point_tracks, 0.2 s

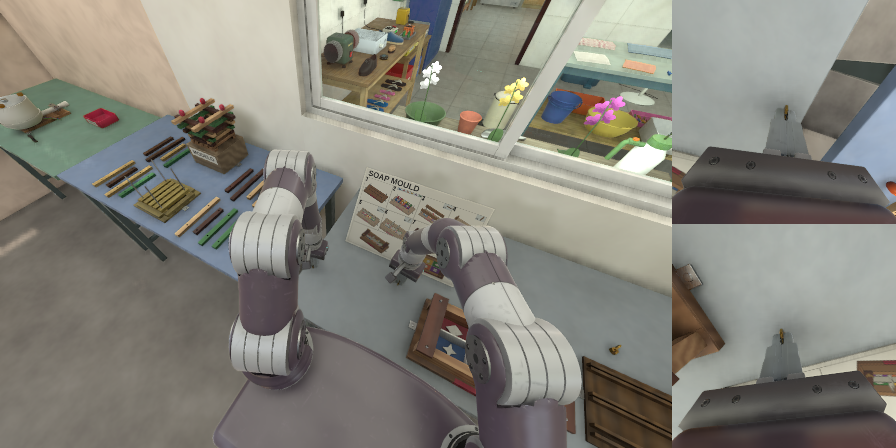R 221 189 878, 0 62 79, -80 -47 37, 3. L -77 136 922, 0 62 78, -95 -23 19, 3. Base. Camera 839, 0 -62 -78
0: (407.7, 260.7, 0.784)
1: (402.9, 280.3, 0.874)
2: (396.8, 276.6, 0.883)
10: (310.9, 242.2, 0.829)
11: (310.4, 260.3, 0.925)
12: (316.5, 262.0, 0.920)
base: (0.000, 0.000, 0.000)

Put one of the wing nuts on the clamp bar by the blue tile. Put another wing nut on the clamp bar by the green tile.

0: (416.8, 256.0, 0.742)
1: (410.3, 277.0, 0.832)
2: (404.9, 273.4, 0.840)
10: (319.9, 239.9, 0.795)
11: (318.9, 258.8, 0.892)
12: (324.1, 261.0, 0.886)
